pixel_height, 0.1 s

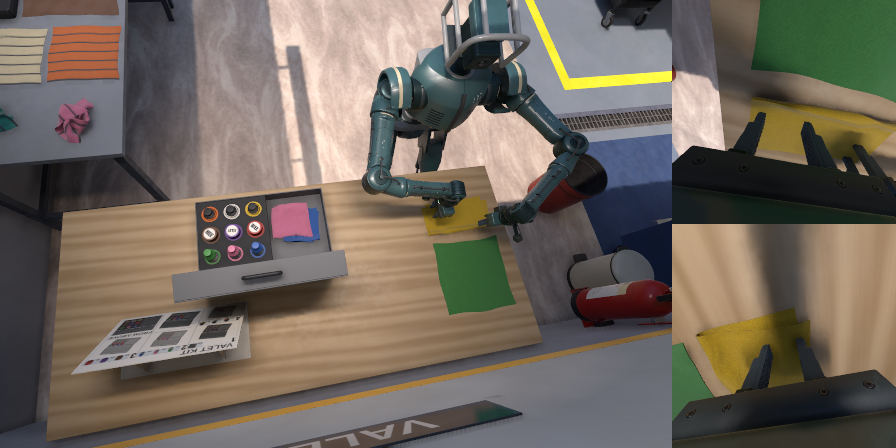R 538 1272 495, 0 100 0, -16 0 99, 34. L 731 1217 435, -3 98 17, -99 0 -16, 50. Base. Camera 1287, 9 94 32, 99 -10 0

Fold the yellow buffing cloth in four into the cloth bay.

R433210012 B500500500
